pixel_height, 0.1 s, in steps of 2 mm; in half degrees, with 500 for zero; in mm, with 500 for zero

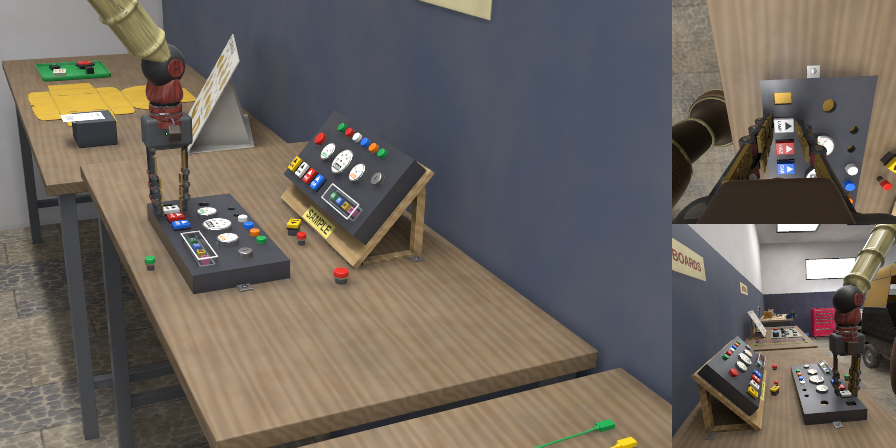R -320 623 1619, 0 100 0, 92 0 40, 38. Camera 1545, 1 38 93, 100 -2 0

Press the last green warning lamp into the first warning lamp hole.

R168196467
